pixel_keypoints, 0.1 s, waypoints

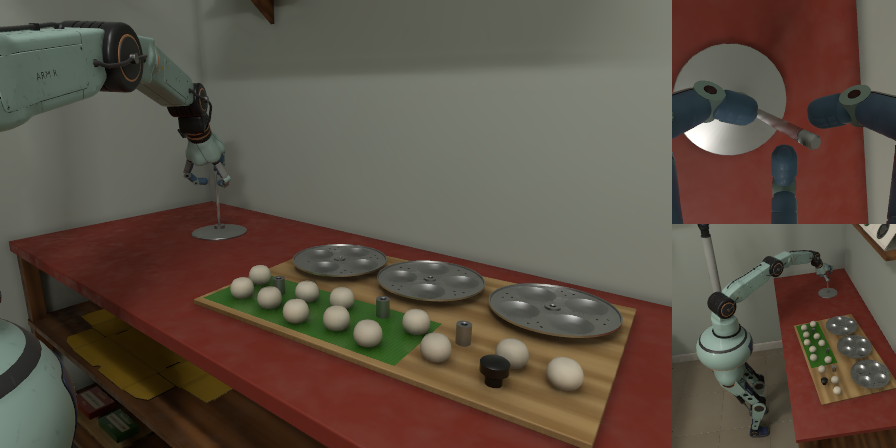R -314 -114 1281, 7 64 76, 96 -25 12, 35, tips 0 -27 133, 21 13 132, -21 13 132. Base. Camera 362, -1 -97 -26

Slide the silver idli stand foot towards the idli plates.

R367389502368445502392436503t500501499i501501501m499501501 B500500500
